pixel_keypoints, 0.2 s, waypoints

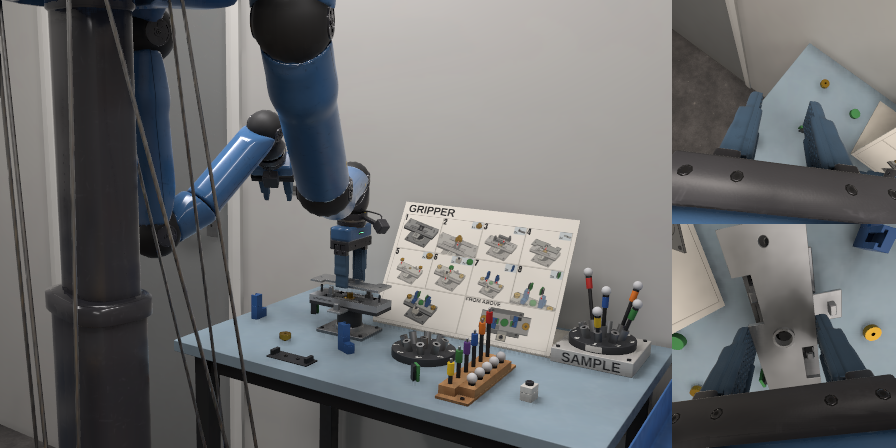R 32 122 1700, -1 98 18, -55 15 -82, 59. L -133 -71 1768, 6 57 82, 100 3 -9, 41. Base. Camera 549, 1 -98 -18

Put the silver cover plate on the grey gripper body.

R513504499521579497505589503 L435403500 B500500500
